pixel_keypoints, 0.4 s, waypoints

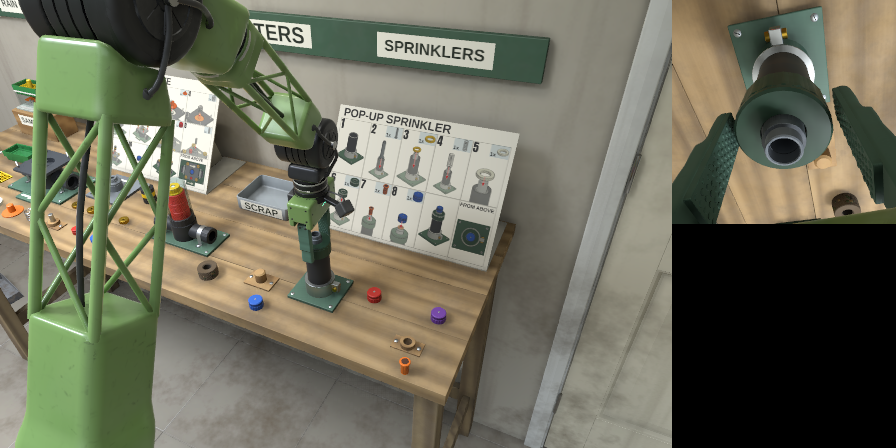R -39 47 1066, 5 80 60, -40 57 -72, 68. Base. Camera 799, -6 -80 -60

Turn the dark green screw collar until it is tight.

R475460500487518494472549506 B500500500
